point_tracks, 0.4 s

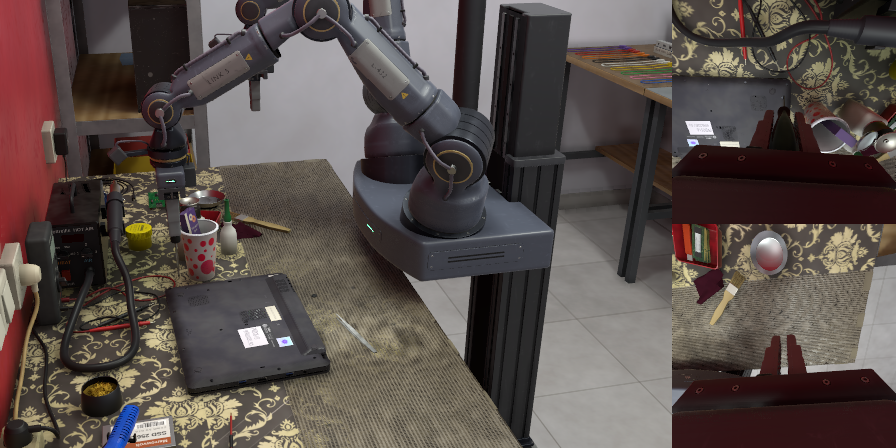R -191 -280 1887, -1 91 40, -24 -39 89, 8. L -294 2 1453, 0 91 41, -23 -40 89, 26. Base. Camera 747, 1 -91 -41
0: (252.3, 53.1, 1.838)
1: (255.0, 105.6, 1.874)
2: (253.3, 102.5, 1.899)
10: (167.6, 161.8, 1.404)
11: (172.3, 219.2, 1.474)
12: (173.7, 229.4, 1.433)
base: (0.000, 0.000, 0.000)

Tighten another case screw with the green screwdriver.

0: (252.4, 53.1, 1.838)
1: (255.1, 105.6, 1.874)
2: (253.3, 102.4, 1.899)
10: (171.0, 162.3, 1.404)
11: (171.8, 223.8, 1.457)
12: (180.9, 225.7, 1.449)
